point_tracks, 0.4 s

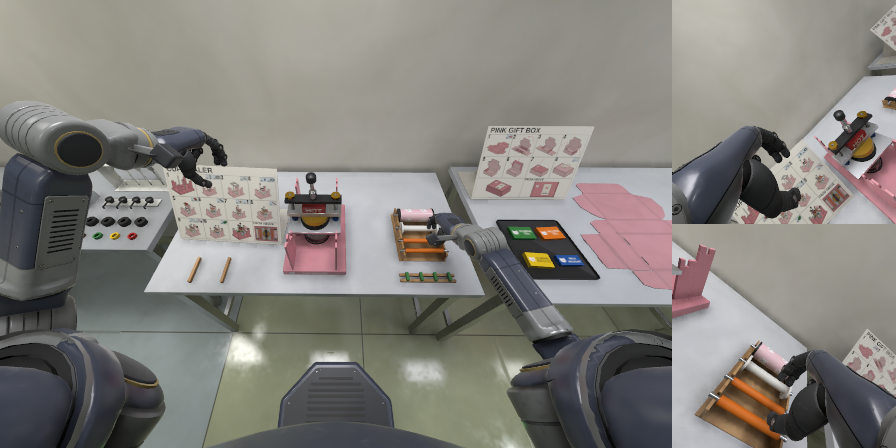R 331 35 759, 0 44 90, 1 -90 44, 45, tips 15 17 125, 24 76 125, 6 77 125, -10 40 66, -21 39 60. L -270 -116 493, 7 40 91, -26 89 -37, 44, tips 15 -17 124, 24 -76 125, 6 -76 125, -10 -40 66, -21 -40 59. Base. Head 0 52. Camera 1509, 0 -61 -79
0: (448.9, 216.9, 0.651)
1: (434.5, 242.3, 0.744)
2: (431.0, 224.8, 0.773)
3: (0.015, 0.017, 0.125)
4: (0.024, 0.076, 0.125)
5: (0.006, 0.077, 0.125)
6: (-0.010, 0.040, 0.066)
7: (-0.021, 0.039, 0.060)
10: (172.3, 127.4, 0.383)
11: (205.4, 182.4, 0.481)
12: (218.7, 159.0, 0.505)
13: (0.015, -0.017, 0.124)
14: (0.024, -0.076, 0.125)
15: (0.006, -0.076, 0.125)
16: (-0.010, -0.040, 0.066)
17: (-0.021, -0.040, 0.059)
base: (0.000, 0.000, 0.000)
head: (0.000, 0.908)

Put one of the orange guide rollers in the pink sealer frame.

0: (441.7, 228.7, 0.697)
1: (429.0, 251.2, 0.790)
2: (425.9, 234.4, 0.819)
10: (172.0, 127.6, 0.383)
11: (205.2, 182.6, 0.481)
12: (218.6, 159.1, 0.504)
14: (0.023, -0.076, 0.125)
17: (-0.021, -0.040, 0.060)
head: (-0.003, 0.906)
